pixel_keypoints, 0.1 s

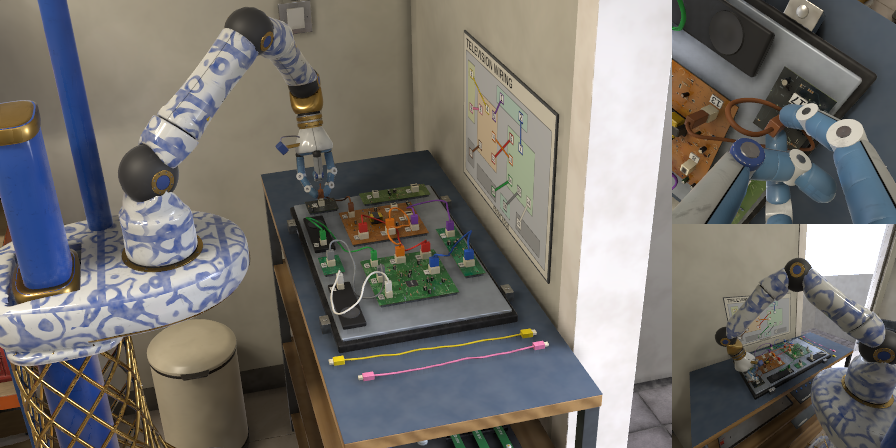R -36 -77 2163, 15 98 16, -15 -14 98, 18, tips 0 28 103, 12 -2 147, -11 -2 147. Base. Camera 1053, -6 -87 -49

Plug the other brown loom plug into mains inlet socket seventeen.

R477377490485453504482449497t500500500i486501495m513501495 B500500500
